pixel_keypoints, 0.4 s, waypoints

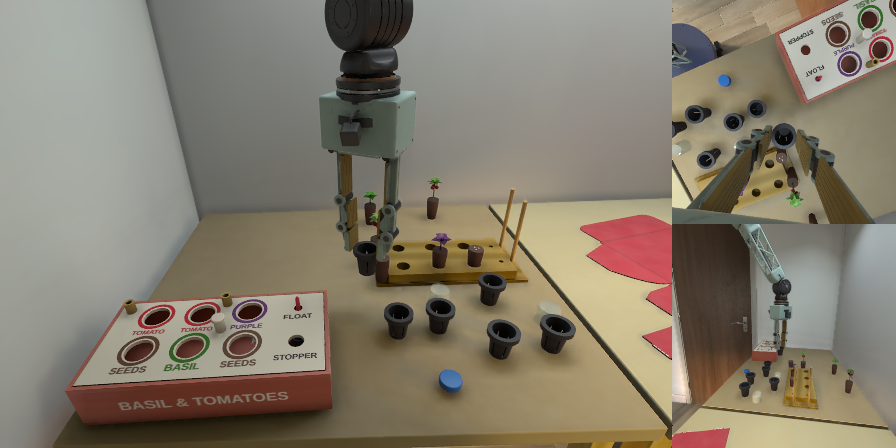R 53 26 639, 3 87 48, -87 -21 45, 47. Base. Camera 487, -4 -87 -48

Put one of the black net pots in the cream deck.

R445419432461537422445512453
